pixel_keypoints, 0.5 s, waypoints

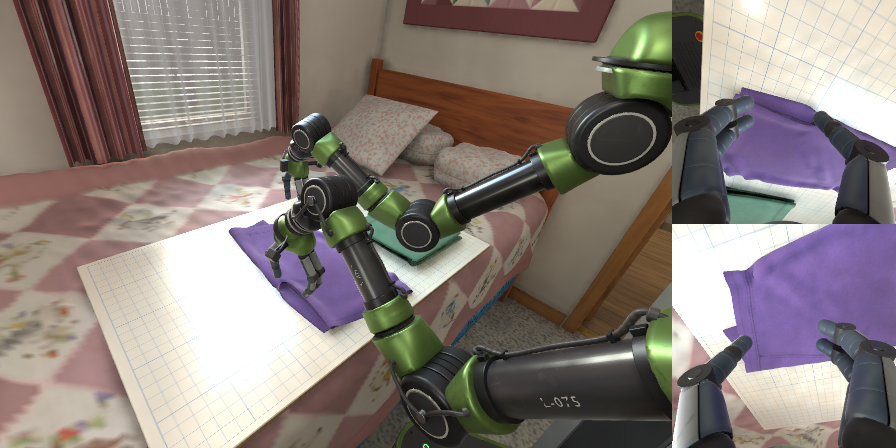R -120 -66 949, -10 85 52, 55 48 -68, 71, tips 0 -45 146, 12 44 147, -12 44 147. L -92 120 695, -9 85 52, -86 -34 39, 66, tips 0 42 146, 12 -41 147, -12 -42 147. Base. Camera 614, 9 -84 -53

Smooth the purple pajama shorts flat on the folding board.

R445429492436473500453499486t500490500i500510500m500510500 L458513500440569502474595498t500500500i500500500m500500500 B500500500
